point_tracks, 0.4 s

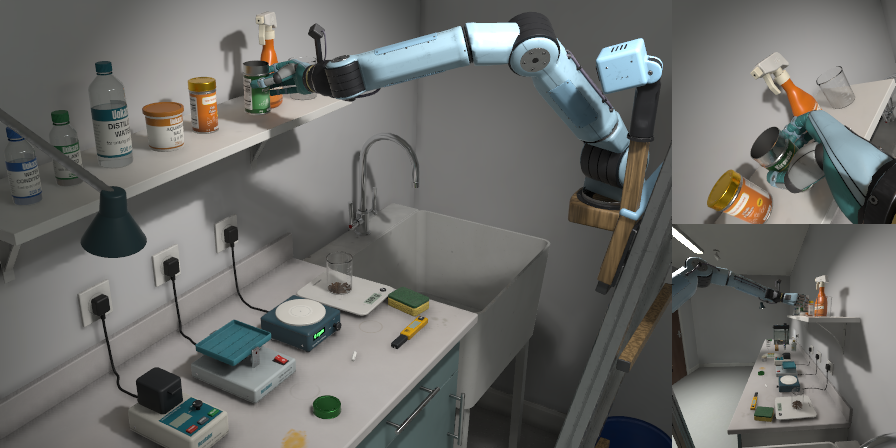R -171 -324 1791, -96 20 20, 10 -43 90, 51, tips 15 13 124, 21 79 125, 4 79 125, -13 77 121, -28 75 109. Camera 1068, -1 -91 -41
0: (309.7, 65.7, 1.767)
1: (255.6, 82.7, 1.759)
2: (261.5, 74.3, 1.823)
3: (0.015, 0.013, 0.124)
4: (0.021, 0.079, 0.125)
5: (0.004, 0.079, 0.125)
6: (-0.013, 0.077, 0.121)
7: (-0.028, 0.075, 0.109)

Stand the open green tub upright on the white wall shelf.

0: (306.0, 76.4, 1.776)
1: (252.8, 92.3, 1.775)
2: (257.5, 85.4, 1.825)
3: (0.016, 0.035, 0.121)
4: (0.021, 0.067, 0.124)
5: (0.004, 0.072, 0.124)
6: (-0.012, 0.074, 0.121)
7: (-0.027, 0.075, 0.109)
